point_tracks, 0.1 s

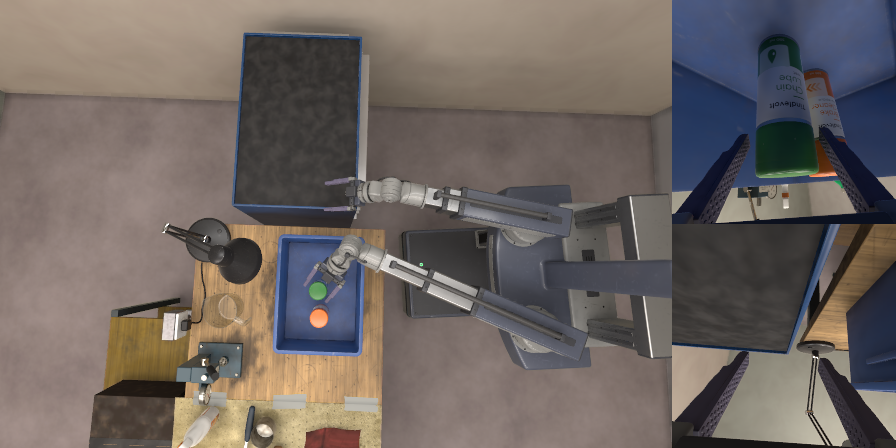R -26 -95 1279, -82 4 57, -3 99 -12, 80. L -63 228 1265, -45 66 60, 80 60 -6, 80. Camera 1420, 0 -12 -99
0: (357.2, 192.3, 1.210)
1: (327.9, 181.1, 1.285)
2: (326.8, 209.8, 1.272)
10: (332.0, 269.4, 1.193)
11: (328.0, 299.1, 1.262)
12: (304.7, 281.1, 1.269)

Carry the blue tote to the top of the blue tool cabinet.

0: (357.2, 190.8, 1.183)
1: (327.6, 179.5, 1.259)
2: (326.5, 208.8, 1.247)
10: (331.7, 269.9, 1.166)
11: (327.9, 299.9, 1.236)
12: (304.1, 281.5, 1.243)
